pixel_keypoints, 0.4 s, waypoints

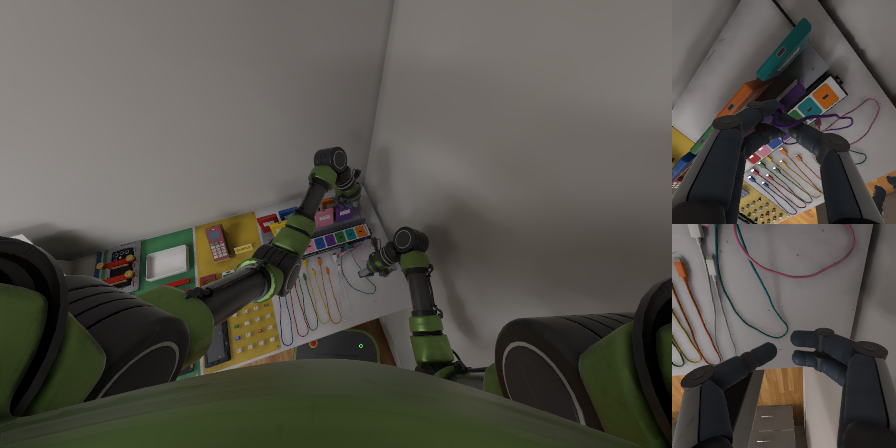R 139 173 869, 0 48 88, 95 -27 15, 13, tips 0 -16 130, 12 15 131, -12 15 131. L 35 -72 914, -4 33 94, 85 51 -15, 0, tips 0 -2 141, 12 -12 149, -12 -1 140. Base. Head 3 62. Camera 952, 0 -47 -88

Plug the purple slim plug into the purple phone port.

R544555500535574501542571499t500500500i500500500m500500500 L511447500511472500506468500t500473480i500538477m500513493 B500500500 E500500
